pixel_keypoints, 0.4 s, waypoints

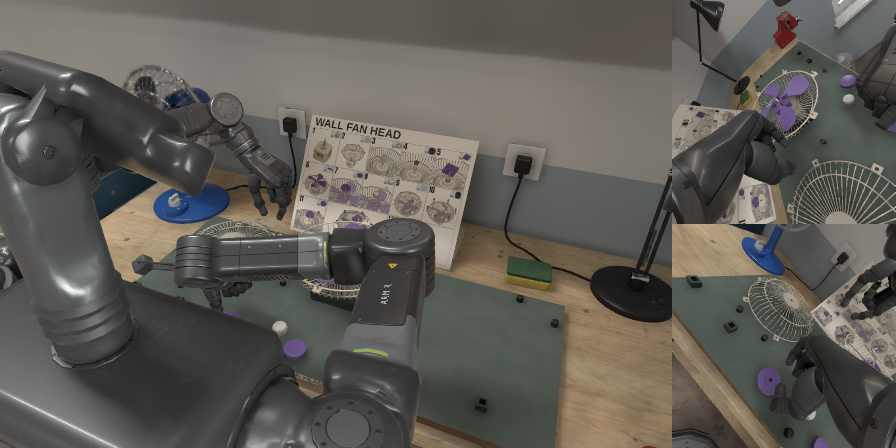R -214 156 930, 1 82 58, 7 -57 82, 18, tips 17 24 106, 17 70 107, 6 44 74, -10 40 66, -21 39 59. L -136 -25 1023, 1 84 55, -91 -22 35, 11, tips 15 -28 124, 15 -66 126, 6 -44 74, -10 -40 66, -22 -39 59. Base. Camera 714, -1 -83 -55

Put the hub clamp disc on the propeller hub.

R381554509387637506393613510t500500500i500500500m500500501r500500500l500500500 L430404500430479499441482501t500500500i500501500m500500500r500500499l500500500 B500500500
